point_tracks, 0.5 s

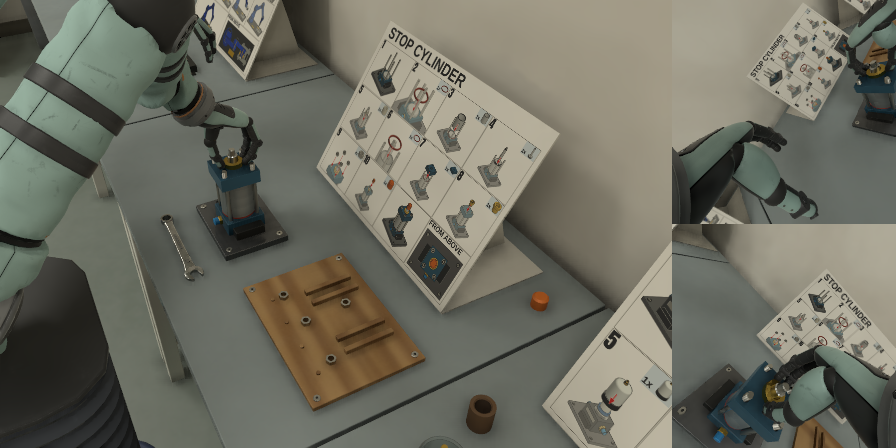R -161 -103 989, -1 75 66, 88 -30 36, 26, tips 13 18 104, 20 57 105, 5 55 105. L -266 -294 1103, 1 77 63, -99 10 -11, 74, tips 12 4 105, 20 -82 105, 6 -83 105. Camera 687, 0 -77 -64
0: (224.6, 89.5, 0.910)
1: (219.1, 161.4, 0.980)
2: (246.4, 153.7, 0.997)
3: (0.013, 0.018, 0.104)
4: (0.020, 0.057, 0.105)
5: (0.005, 0.055, 0.105)
10: (171.7, -13.3, 1.027)
11: (156.1, 57.7, 1.098)
12: (210.5, 54.1, 1.108)
13: (0.012, 0.004, 0.105)
14: (0.020, -0.082, 0.105)
15: (0.006, -0.083, 0.105)

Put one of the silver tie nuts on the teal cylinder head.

0: (224.6, 89.3, 0.909)
1: (216.0, 162.2, 0.978)
2: (249.4, 152.8, 0.998)
3: (0.013, 0.015, 0.104)
4: (0.020, 0.062, 0.105)
5: (0.005, 0.063, 0.105)
10: (171.7, -13.3, 1.026)
11: (156.1, 57.7, 1.097)
12: (210.6, 54.1, 1.107)
13: (0.013, 0.004, 0.105)
